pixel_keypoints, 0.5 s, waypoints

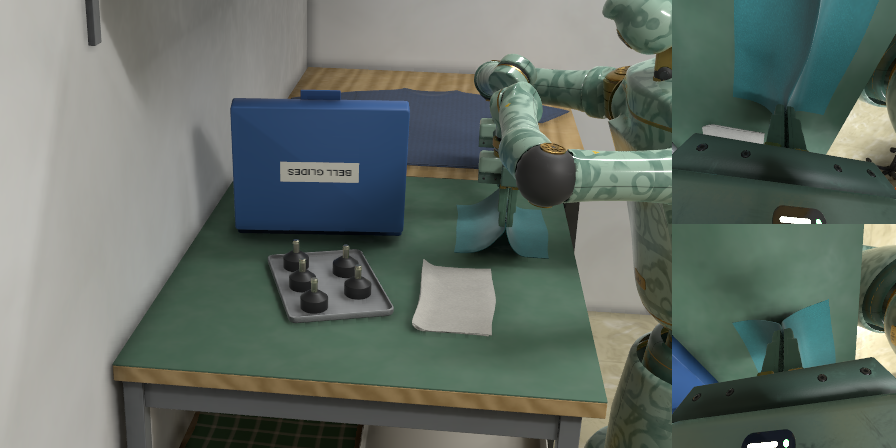R 335 -87 2078, -2 93 37, 99 7 -13, 3. L 307 -9 1883, -2 93 37, 99 8 -12, 2. Base. Camera 747, 2 -93 -37

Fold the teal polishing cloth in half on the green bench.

R701293483692382483701383484 L707339481706437482696437481 B500500500
